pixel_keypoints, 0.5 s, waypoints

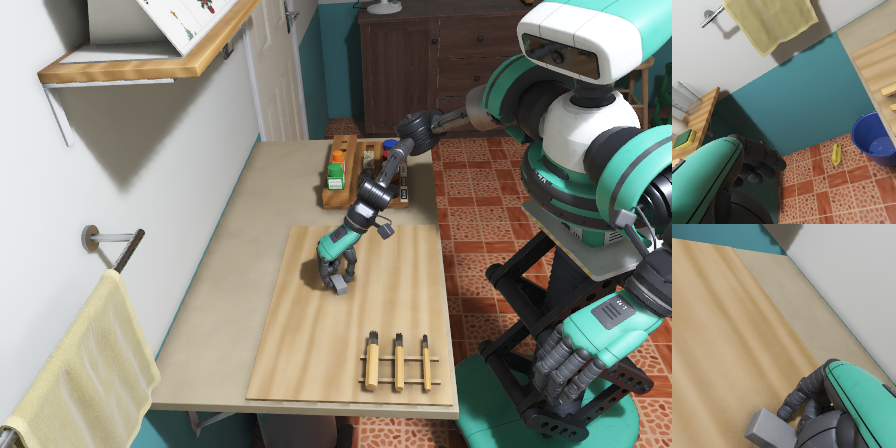R 5 129 1244, 7 81 58, -94 25 -24, 14, tips 15 26 125, 15 68 126, 6 43 75, -10 40 66, -22 39 59. L 318 194 712, 8 81 58, 97 -20 15, 85, tips 15 3 125, 21 -97 125, 4 -97 125, -12 -97 122, -28 -98 106. Base. Camera 857, -8 -81 -58

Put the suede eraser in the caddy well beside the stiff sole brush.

R497520500505580499497584501t502523492i504477493m500500497r500500497l500500498 L757620500773705499704732500i500500500m500500500r500501500 B500500500
